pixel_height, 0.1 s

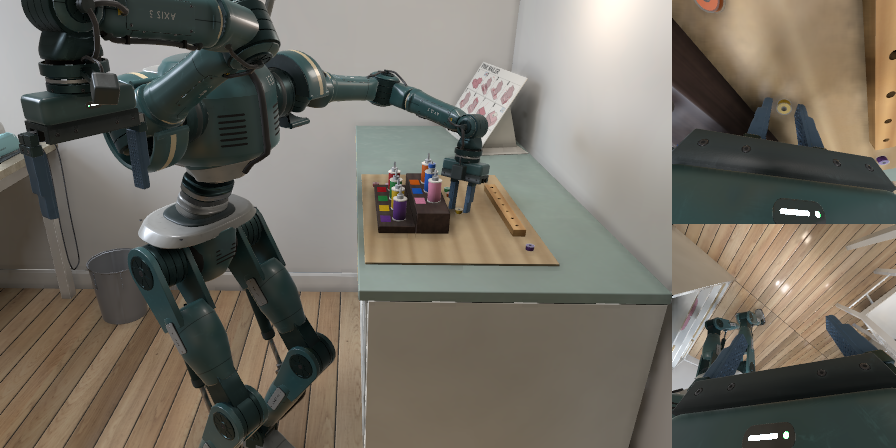R -284 229 621, 0 100 0, -59 0 -81, 110. L 322 542 1350, -9 99 -11, 75 0 -66, 32. Base. Camera 568, 0 40 92, 100 0 0

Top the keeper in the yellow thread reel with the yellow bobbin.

L458206022500500500482 B500500500
